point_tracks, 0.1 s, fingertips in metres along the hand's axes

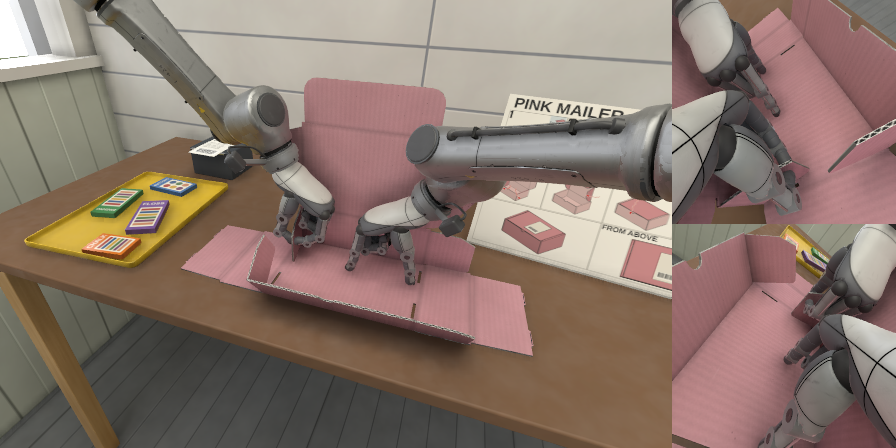R 71 81 627, -4 84 54, -92 -24 31, 64, tips 9 -6 134, 17 100 137, 7 48 68, -11 46 61. L -64 37 655, -21 81 55, -96 -29 6, 0, tips 17 -32 121, 22 -46 117, 7 -48 68, -11 -47 60. Base. Camera 411, 3 -85 -52
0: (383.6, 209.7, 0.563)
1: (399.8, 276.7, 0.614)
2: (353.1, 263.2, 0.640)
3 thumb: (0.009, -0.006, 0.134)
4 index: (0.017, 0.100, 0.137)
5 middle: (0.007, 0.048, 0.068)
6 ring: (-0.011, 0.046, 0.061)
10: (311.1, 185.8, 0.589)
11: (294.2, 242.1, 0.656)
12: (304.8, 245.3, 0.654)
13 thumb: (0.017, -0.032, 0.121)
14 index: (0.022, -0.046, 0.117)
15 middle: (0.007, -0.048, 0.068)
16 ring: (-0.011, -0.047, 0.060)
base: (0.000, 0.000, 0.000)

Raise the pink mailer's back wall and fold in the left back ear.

0: (384.6, 217.0, 0.569)
1: (395.8, 282.2, 0.621)
2: (357.6, 270.5, 0.643)
3 thumb: (0.009, 0.007, 0.136)
4 index: (0.017, 0.095, 0.138)
5 middle: (0.007, 0.049, 0.068)
10: (310.6, 198.1, 0.604)
11: (295.2, 252.3, 0.671)
12: (305.5, 255.4, 0.669)
13 thumb: (0.019, -0.056, 0.113)
14 index: (0.025, -0.032, 0.108)
